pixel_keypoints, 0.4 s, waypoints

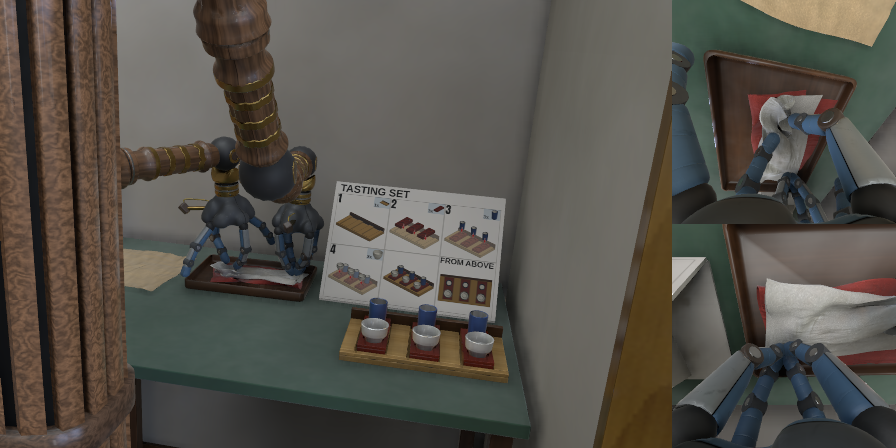R -106 116 1665, -7 96 28, -57 -27 77, 0, tips 0 -8 179, 11 0 180, 0 7 181, -11 0 180. L -270 93 1634, 0 94 35, -74 -24 63, 25, tips 0 22 179, 139 0 161, 0 -23 179, -139 0 161. Base. Camera 617, 6 -96 -28

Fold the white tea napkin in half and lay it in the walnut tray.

R461500500461567500457563500t500530479i458500465m500457466r542500466 L394493504391556501400562504t500500500i501500499m500500500r500500500 B500500500
